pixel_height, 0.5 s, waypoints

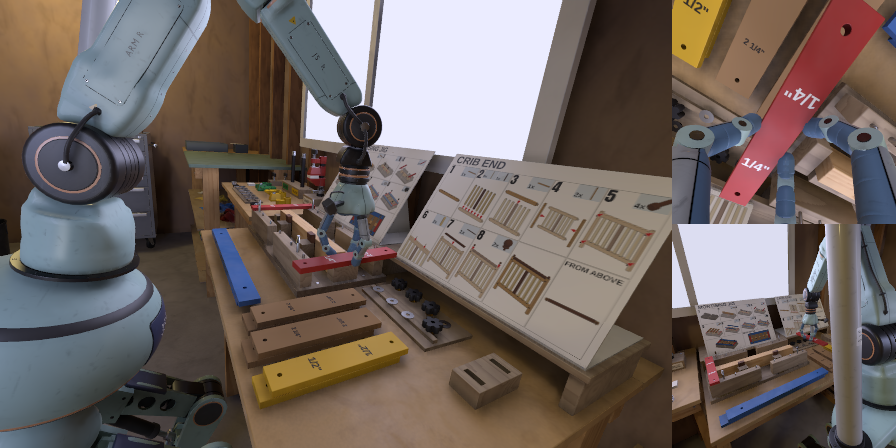R 41 232 586, 0 100 0, -52 1 85, 43, tips 0 -33 147, 23 16 145, -23 16 146. Base. Camera 340, 2 28 96, 100 -8 0

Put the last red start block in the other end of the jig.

R341237105501507500486t500509498i497495498m503494499 B500500500
